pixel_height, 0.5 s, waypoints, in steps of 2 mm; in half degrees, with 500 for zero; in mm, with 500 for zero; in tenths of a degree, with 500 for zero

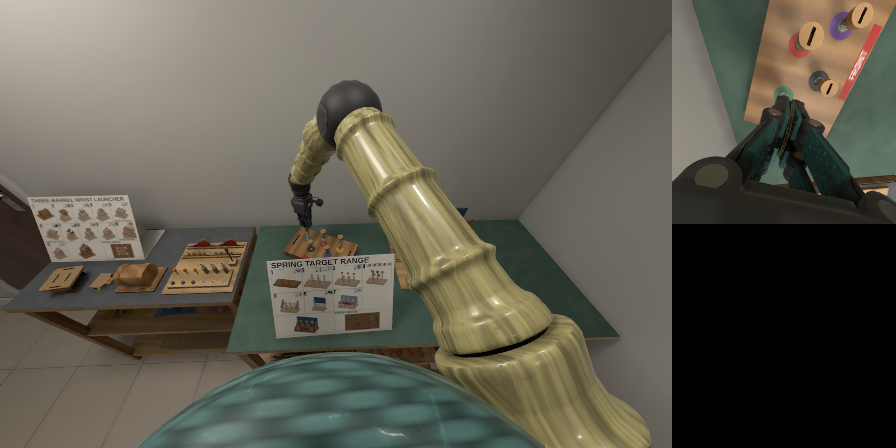R -137 720 718, 0 100 0, -37 0 -93, 2. Base. Camera 1665, 0 71 70, 100 0 0

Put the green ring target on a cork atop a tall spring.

R305222472500499500514 B500500500
